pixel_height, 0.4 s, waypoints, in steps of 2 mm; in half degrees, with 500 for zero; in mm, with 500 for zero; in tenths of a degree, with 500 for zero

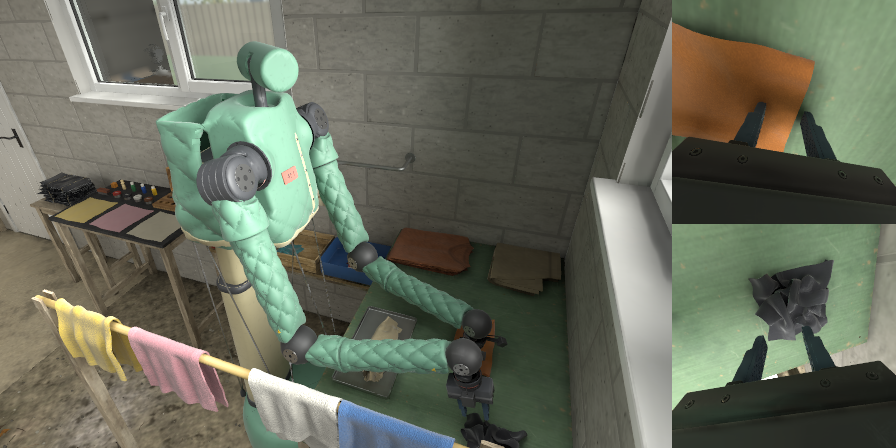R 317 1037 669, 23 97 -9, 89 -24 -38, 47. L 385 1160 920, 3 100 6, -39 7 -92, 46. Base. Camera 1974, -3 53 85, 100 6 0

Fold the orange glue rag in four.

R474411468500500500500 L469364407500500500494 B500500500
